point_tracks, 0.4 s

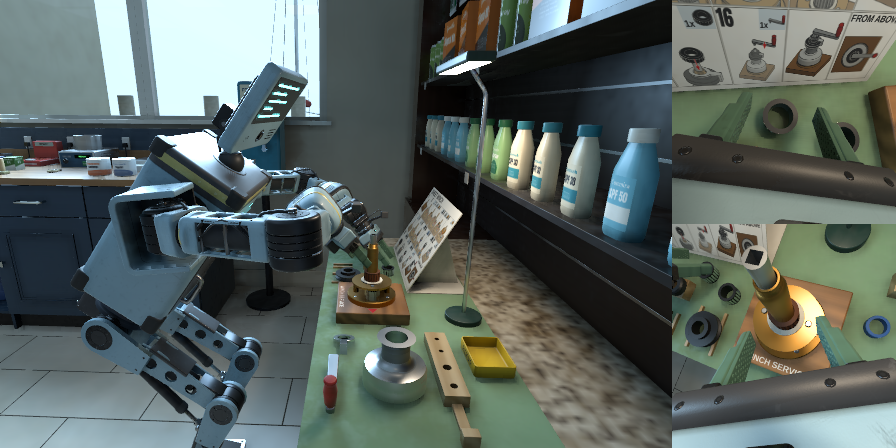R 64 94 1095, 57 65 51, 46 26 -85, 70. L 183 122 1387, 60 80 1, -32 25 -91, 70. Base. Camera 559, 1 -96 -28
0: (333.3, 229.3, 1.034)
1: (350.0, 251.6, 1.134)
2: (366.6, 262.5, 1.057)
10: (366.5, 230.4, 1.386)
11: (384.4, 261.9, 1.346)
12: (389.5, 253.3, 1.428)
base: (0.000, 0.000, 0.000)

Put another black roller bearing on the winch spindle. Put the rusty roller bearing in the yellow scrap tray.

0: (337.7, 233.3, 1.041)
1: (353.3, 255.1, 1.141)
2: (370.2, 266.4, 1.065)
10: (366.7, 234.8, 1.391)
11: (384.3, 266.4, 1.351)
12: (389.7, 257.6, 1.433)
